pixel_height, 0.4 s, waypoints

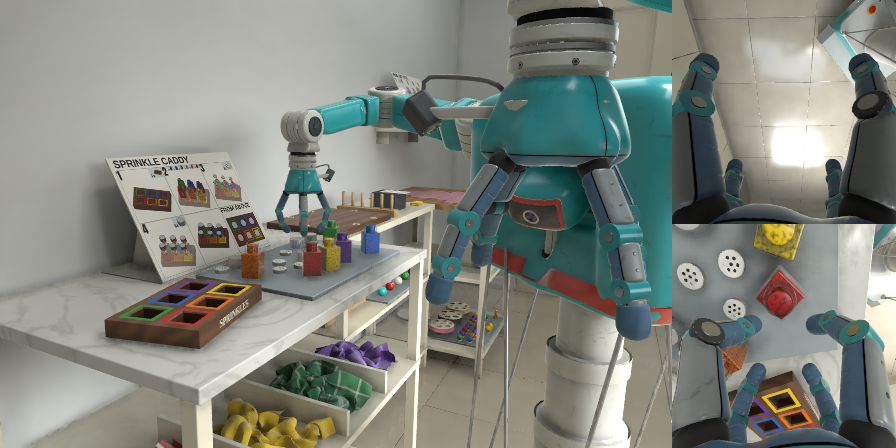R -68 210 1091, 1 100 0, 10 0 -100, 55, tips 0 -34 123, 34 0 123, 0 34 123, -34 0 123. L 135 95 322, 0 100 0, -27 0 96, 126, tips 0 73 123, 73 0 123, 0 -73 123, -73 0 123. Base. Camera 335, 0 18 98, 100 -1 0

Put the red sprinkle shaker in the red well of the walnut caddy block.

R311224124500496500501i500500500m500500500r500500500 L541278240500500500500 B500500500
